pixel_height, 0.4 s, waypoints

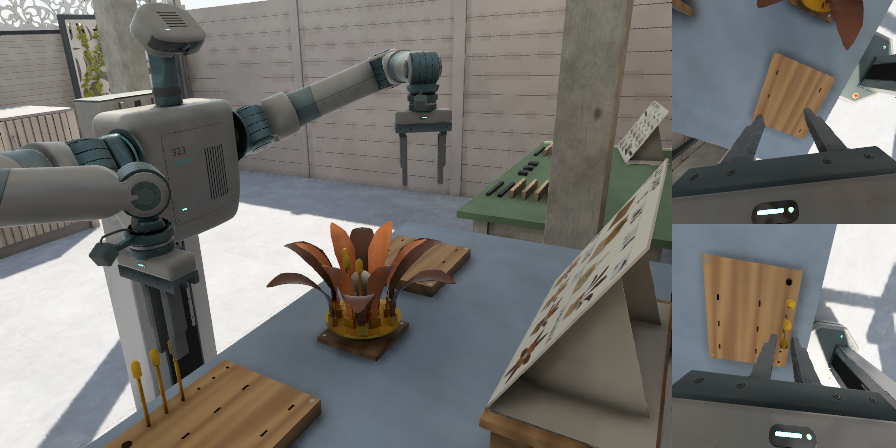R -285 443 685, 0 100 0, -83 0 55, 26. L 192 331 1188, 0 100 0, -100 0 7, 73. Base. Camera 578, -2 34 94, 100 5 0

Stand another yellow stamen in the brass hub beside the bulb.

R172345135500500500474 L422178246 B500500500
